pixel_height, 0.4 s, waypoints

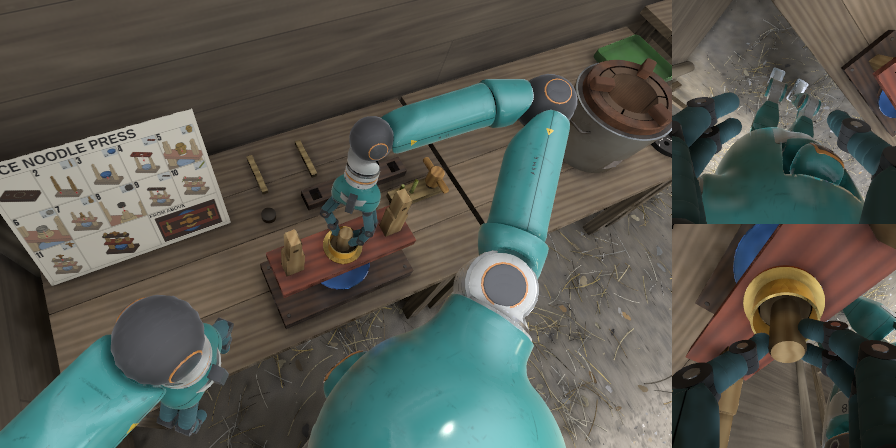R 89 802 382, -9 96 -27, 94 -1 -34, 20, tips 0 -18 145, 12 19 146, -12 20 146. L -114 617 77, 0 100 -1, 35 1 94, 71, tips 0 45 146, 12 -43 147, -12 -43 147. Base. Camera 1020, 8 89 45, 100 -9 0

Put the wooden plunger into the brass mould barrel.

R344232214500500500506t500496500i500504500m500503500 L206378402500500500501t500500500i500500500m500500500 B500500500
